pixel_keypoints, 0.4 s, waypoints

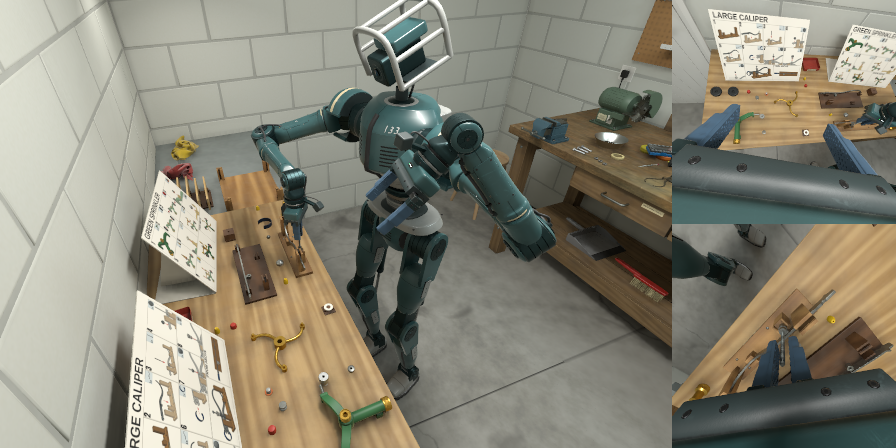R -126 35 1260, 2 82 58, -21 57 -80, 14. L 84 -28 747, -68 64 37, -11 -58 81, 110. Base. Camera 896, -2 -81 -58

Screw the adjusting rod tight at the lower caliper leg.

R459469500460512495463517505 B500500500
